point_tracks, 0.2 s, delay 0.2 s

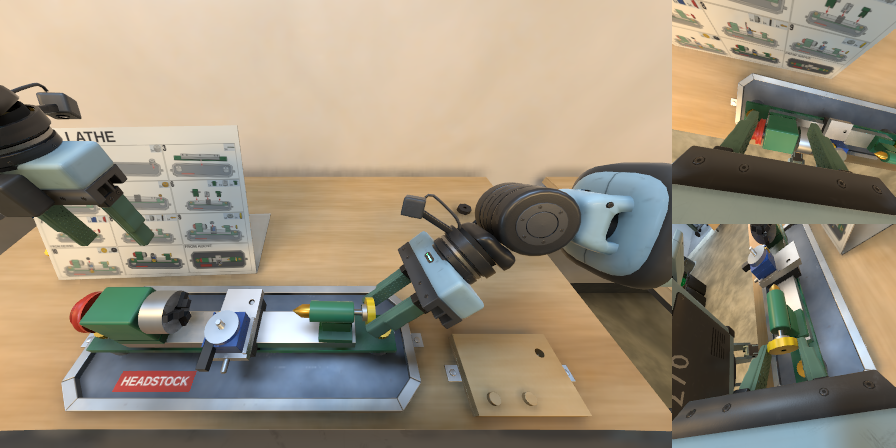R 54 123 314, -71 63 32, 1 -44 90, 38. L -297 14 302, 0 68 73, 100 0 0, 69. Base. Head 0 46. Camera 440, 0 -69 -72
0: (449.1, 261.7, 0.276)
1: (377.3, 329.7, 0.288)
2: (371.1, 296.3, 0.340)
10: (20.2, 151.5, 0.214)
11: (145.1, 233.7, 0.302)
12: (78.1, 234.0, 0.302)
base: (0.000, 0.000, 0.000)
head: (0.001, 0.808)

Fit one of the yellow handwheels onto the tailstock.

0: (447.5, 262.2, 0.279)
1: (376.1, 326.4, 0.296)
2: (371.1, 299.0, 0.339)
10: (19.9, 151.6, 0.214)
11: (144.9, 233.7, 0.302)
12: (78.0, 234.0, 0.302)
